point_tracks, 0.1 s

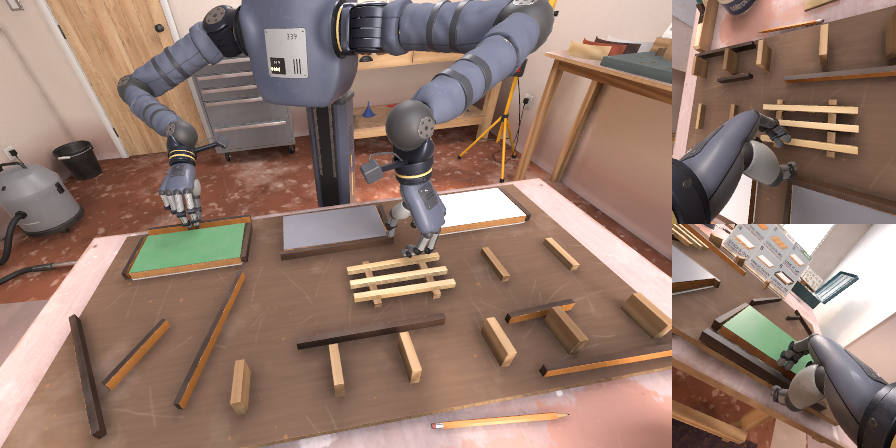R -349 -12 757, 10 93 35, 11 34 -93, 32, tips 15 24 124, 24 70 125, 6 72 125, -10 40 66, -22 39 60. L 125 32 592, -25 53 81, -68 -69 24, 31, tips 15 -24 124, 23 -70 126, 6 -69 125, -10 -40 66, -21 -39 60. Base. Camera 482, -6 -78 -63
0: (180.8, 170.1, 0.714)
1: (197.5, 214.8, 0.781)
2: (190.9, 221.6, 0.733)
3: (0.015, 0.024, 0.124)
4: (0.024, 0.070, 0.125)
5: (0.006, 0.072, 0.125)
6: (-0.010, 0.040, 0.066)
7: (-0.022, 0.039, 0.060)
10: (430.5, 203.8, 0.495)
11: (389.8, 230.4, 0.598)
12: (408.9, 248.8, 0.586)
13: (0.015, -0.024, 0.124)
14: (0.023, -0.070, 0.126)
15: (0.006, -0.069, 0.125)
16: (-0.010, -0.040, 0.066)
17: (-0.021, -0.039, 0.060)
base: (0.000, 0.000, 0.000)

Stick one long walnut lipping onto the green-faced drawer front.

0: (182.9, 170.3, 0.719)
1: (198.7, 215.9, 0.780)
2: (191.9, 221.7, 0.732)
5: (0.006, 0.071, 0.125)
7: (-0.021, 0.039, 0.059)
10: (430.5, 203.8, 0.495)
11: (389.7, 230.3, 0.598)
12: (409.0, 248.8, 0.586)
13: (0.015, -0.024, 0.125)
14: (0.023, -0.069, 0.126)
15: (0.006, -0.070, 0.125)
base: (0.000, 0.000, -0.001)
